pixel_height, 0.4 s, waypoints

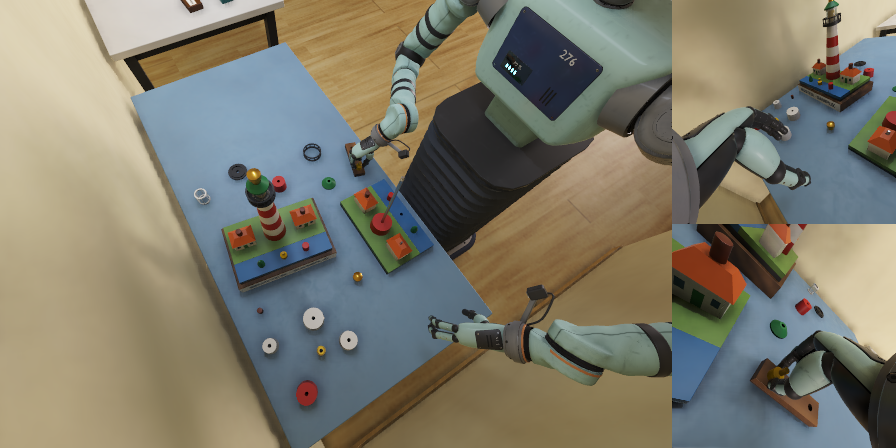R 109 790 534, 0 100 0, -98 0 -18, 5, tips 13 26 105, 13 51 106, 6 36 57. L 259 619 63, -11 90 43, 97 0 24, 59, tips 13 -3 105, 18 -75 106, 4 -75 105. Base. Camera 819, 4 92 39, 100 -5 0

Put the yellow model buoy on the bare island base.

R359161053500500500495t501514496i502486495m500500496 L449316200500500500501t500500500i500500500m500500500 B500500500
